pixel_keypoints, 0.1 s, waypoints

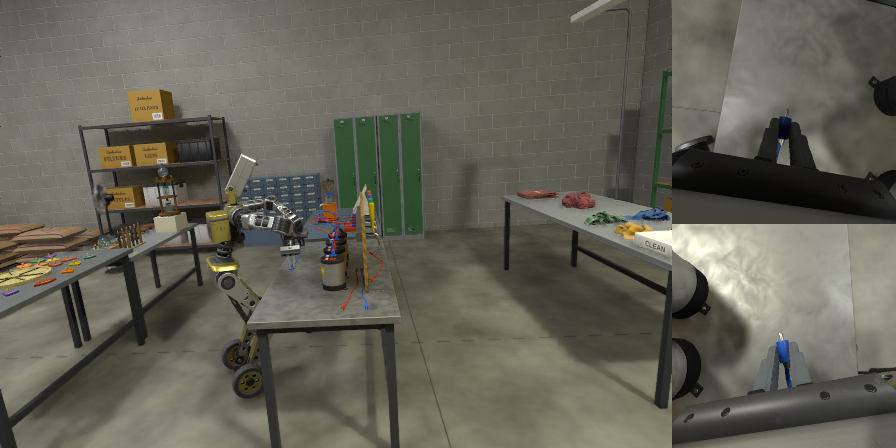R -249 244 2204, 14 94 -30, -99 10 -13, 15. L -233 137 2687, 14 74 66, 99 -5 -16, 15. Base. Camera 1500, -7 -97 -21

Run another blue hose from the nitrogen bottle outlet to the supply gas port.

R457519530462548532460549532 L456501513458521514456521511 B500500500
